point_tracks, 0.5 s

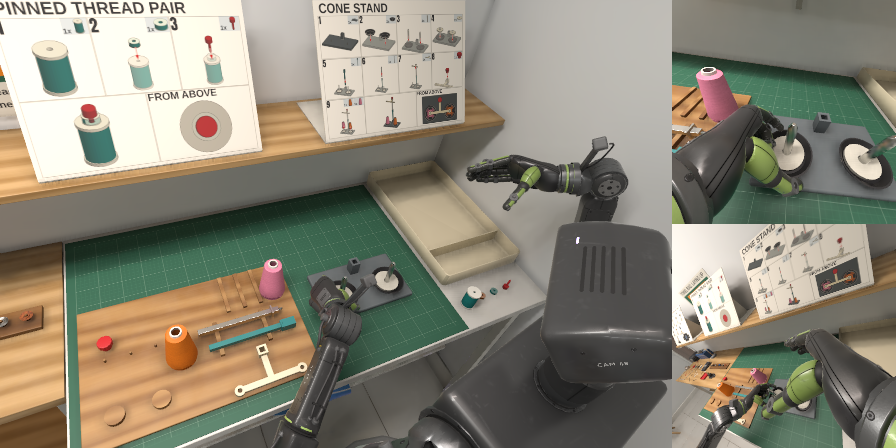R 324 -78 852, -88 48 -5, -41 -68 60, 96, tips 15 -12 123, 21 106 124, 4 106 125, -13 107 122, -28 104 102. L 13 172 1019, 35 21 91, 72 56 -40, 59, tips 12 7 122, 15 -90 125, 7 -44 74, -10 -40 66, -21 -39 60. Base. Camera 1681, 14 -70 -70
0: (536.9, 159.2, 0.858)
1: (507.0, 204.1, 0.817)
2: (471.7, 169.4, 0.887)
3: (0.015, -0.012, 0.123)
4: (0.021, 0.106, 0.124)
5: (0.004, 0.106, 0.125)
6: (-0.013, 0.107, 0.122)
7: (-0.028, 0.104, 0.102)
10: (322.1, 288.1, 0.910)
11: (351.6, 301.1, 1.003)
12: (328.8, 281.5, 1.035)
13: (0.012, 0.007, 0.122)
14: (0.015, -0.090, 0.125)
15: (0.007, -0.044, 0.074)
16: (-0.010, -0.040, 0.066)
17: (-0.021, -0.039, 0.060)
base: (0.000, 0.000, 0.000)

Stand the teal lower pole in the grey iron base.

0: (536.8, 159.1, 0.859)
1: (506.9, 204.0, 0.817)
2: (471.6, 169.3, 0.887)
10: (312.2, 276.8, 0.868)
11: (337.8, 299.0, 0.959)
12: (319.4, 279.7, 0.990)
13: (0.015, -0.003, 0.124)
